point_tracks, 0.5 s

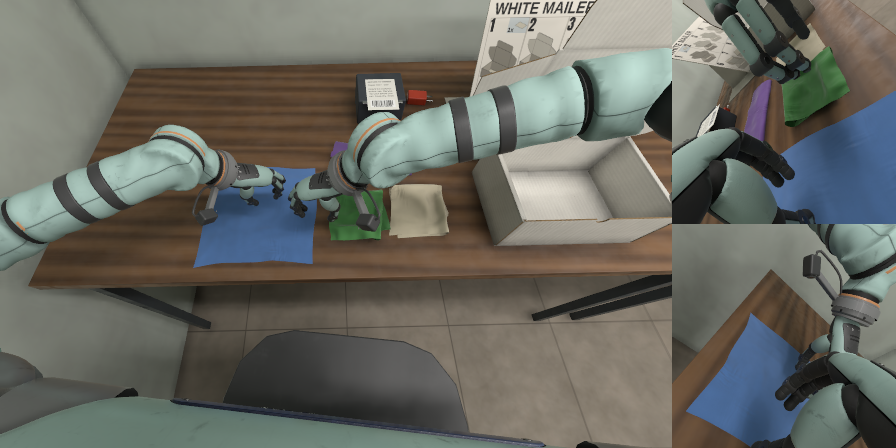R -35 -18 519, 1 47 88, -97 -21 12, 40, tips 13 13 104, 17 66 105, 4 66 105. L -146 -54 589, -5 39 92, -89 41 -22, 32, tips 13 -19 104, 18 -61 105, 3 -65 105. Base. Head 6 54. Camera 564, -1 -47 -88
0: (309.8, 171.5, 0.414)
1: (331.7, 216.7, 0.516)
2: (299.7, 209.7, 0.523)
3: (0.013, 0.013, 0.104)
4: (0.017, 0.066, 0.105)
5: (0.004, 0.066, 0.105)
10: (251.4, 162.9, 0.478)
11: (251.9, 201.8, 0.583)
12: (275.6, 192.0, 0.594)
13: (0.013, -0.019, 0.104)
14: (0.018, -0.061, 0.105)
15: (0.003, -0.065, 0.105)
base: (0.000, 0.000, 0.000)
head: (0.098, 0.949)

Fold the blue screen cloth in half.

0: (275.1, 183.4, 0.423)
1: (303.8, 223.4, 0.527)
2: (271.6, 220.5, 0.531)
10: (238.5, 132.4, 0.507)
11: (240.7, 175.2, 0.612)
12: (268.7, 170.1, 0.619)
13: (0.013, -0.013, 0.105)
14: (0.018, -0.065, 0.105)
